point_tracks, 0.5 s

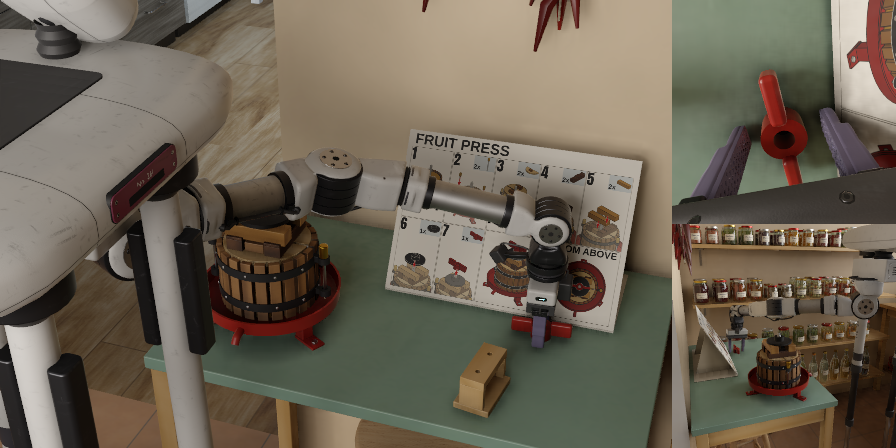R 356 180 1822, 4 82 57, 28 -56 78, 62. Base. Camera 1113, -3 -86 -51
0: (544.9, 271.5, 1.754)
1: (536.8, 341.5, 1.790)
2: (542.8, 311.6, 1.854)
base: (0.000, 0.000, 0.000)

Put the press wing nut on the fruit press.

0: (546.3, 270.8, 1.752)
1: (540.3, 329.3, 1.812)
2: (541.8, 321.9, 1.828)
